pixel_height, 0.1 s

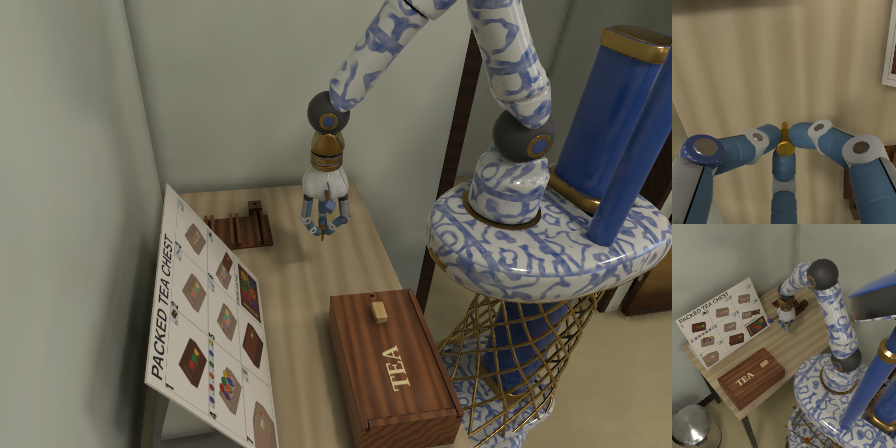R 5 617 800, 0 100 1, -91 0 41, 8, tips 0 -11 146, 11 6 146, -10 6 146. Base. Camera 759, 3 60 80, 100 -5 0

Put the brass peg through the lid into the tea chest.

R342243142499496499492t500514492i482490488m518490488
